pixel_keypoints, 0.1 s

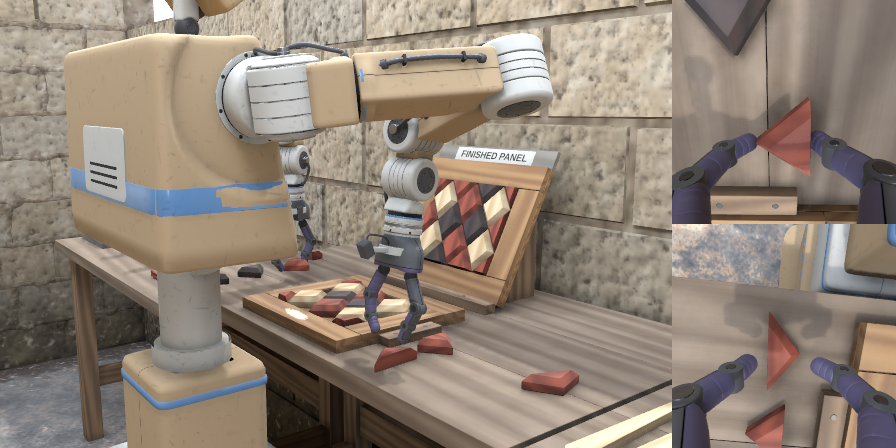R 83 163 1097, -13 99 7, -63 -13 77, 46, tips 0 -31 146, 0 31 147. L -99 89 1602, 1 98 18, 79 -12 61, 43, tips 0 29 146, 0 -31 147. Base. Camera 487, -1 -98 -17

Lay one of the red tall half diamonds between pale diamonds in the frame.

R562541500568663498537646502i500500500 L460467489470544486453548491t500498500i500504499 B500500500
